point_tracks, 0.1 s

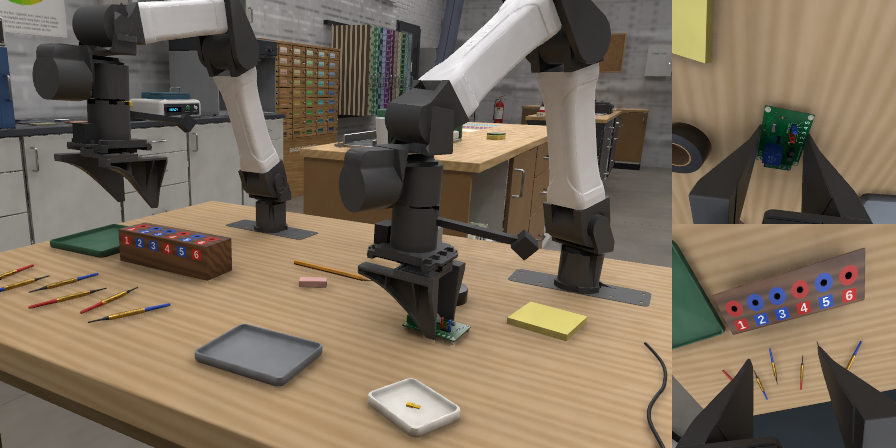R -306 -41 865, -4 98 20, 84 14 -52, 75. L 128 121 694, -3 96 26, -58 20 -79, 49. Camera 293, 2 -97 -24
0: (133.8, 116.9, 0.841)
1: (116.3, 192.9, 0.890)
2: (157.2, 200.0, 0.840)
10: (447.2, 227.8, 0.662)
11: (426.5, 331.2, 0.667)
12: (450.7, 312.3, 0.721)

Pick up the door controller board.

0: (133.8, 117.0, 0.841)
1: (116.3, 192.9, 0.890)
2: (157.2, 200.0, 0.840)
10: (447.3, 228.4, 0.662)
11: (426.6, 331.1, 0.668)
12: (451.6, 313.5, 0.719)
